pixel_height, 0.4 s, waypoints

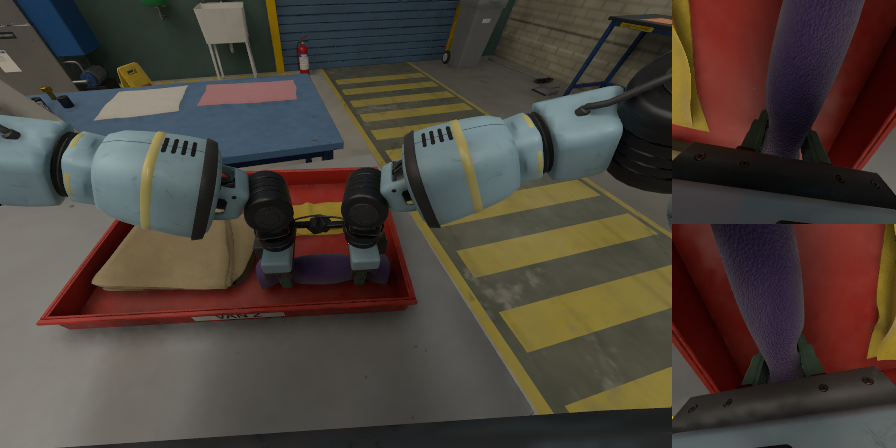R 48 453 272, 1 100 0, -7 0 100, 35. L -102 454 267, 0 100 0, 5 0 -100, 40. Base. Head -3 48. Camera 476, 0 74 67, 100 0 0

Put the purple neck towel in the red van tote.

R357270022500500500515 L287272021500500500512 B500500500
